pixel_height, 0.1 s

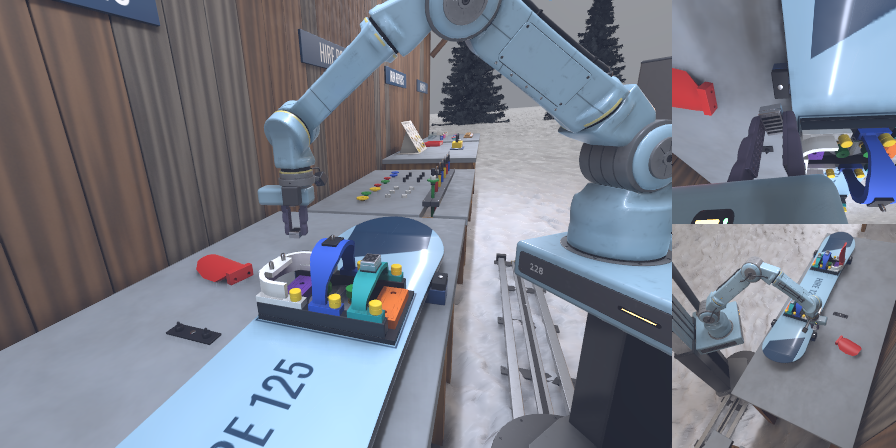R -85 205 642, -1 100 1, 97 2 -24, 21. Base. Camera 325, -2 30 95, 100 7 0

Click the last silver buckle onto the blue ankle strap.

R307220148500504500492 B500500500
